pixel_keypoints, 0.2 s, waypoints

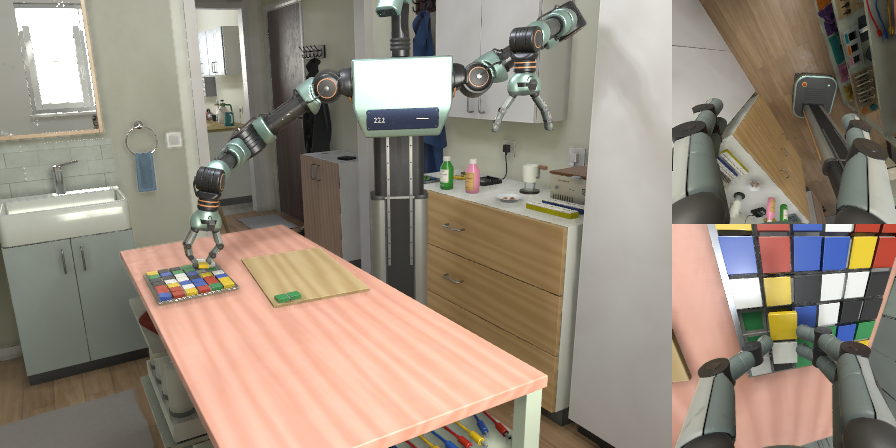R -392 102 1656, -15 97 17, -88 -5 -47, 25, tips 0 -21 145, 12 21 146, -12 21 146. L 530 -279 1612, 4 96 26, -100 3 5, 126, tips 0 75 145, 12 -74 147, -12 -74 147. Base. Camera 564, -4 -96 -26

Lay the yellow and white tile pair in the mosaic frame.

R370495501372555499361554503t500509497i500494498m500494498 L686288500658354500710351500 B500500500
